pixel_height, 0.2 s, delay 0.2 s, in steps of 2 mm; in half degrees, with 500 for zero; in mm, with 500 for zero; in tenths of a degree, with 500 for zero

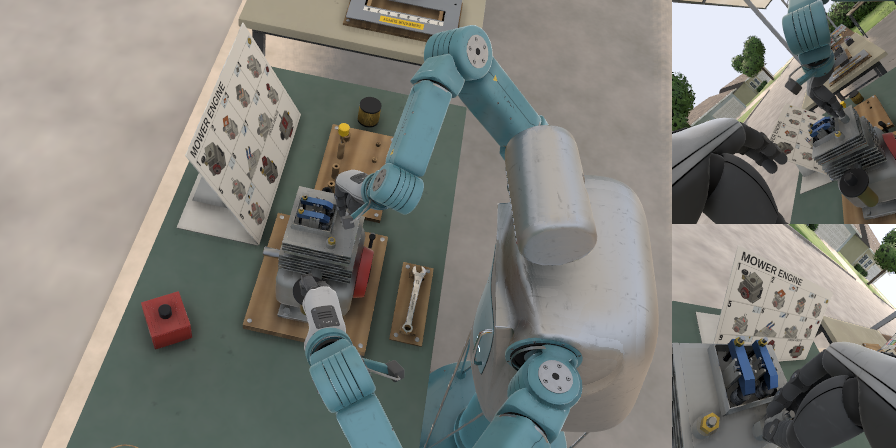R 123 1138 847, -1 100 0, -43 0 90, 3, tips 14 36 124, 21 55 125, 4 55 125. L 63 1041 565, -8 94 33, 22 34 -91, 82, tips 15 2 125, 21 -96 126, 4 -96 125. Base. Camera 2169, 7 81 58, 100 -9 0

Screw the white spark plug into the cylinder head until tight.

R346212515500601500497t503513496i499493497m501498499 L316319564t500500500i500500500m500499500
